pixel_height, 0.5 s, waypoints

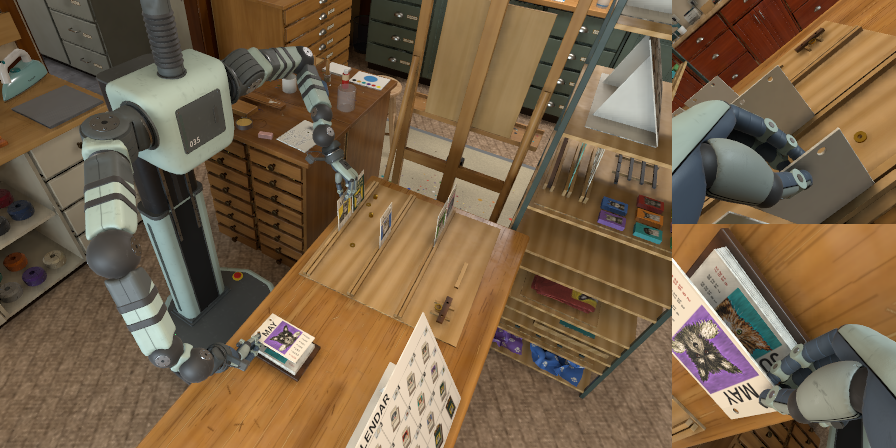R -156 974 562, 51 11 85, 0 99 -13, 0, tips 13 36 105, 19 46 105, 5 45 105, -8 28 54. L 66 916 1050, -3 96 -28, -87 11 47, 2, tips 13 -31 105, 20 -48 105, 5 -44 106, -8 -34 56. Base. Camera 1048, 3 71 71, 100 -4 0

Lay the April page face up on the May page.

R256340064500500500501t502520491i499491496m499490495 L343195132500500500498t500488496i499506498m500506497r500500498 B500500500
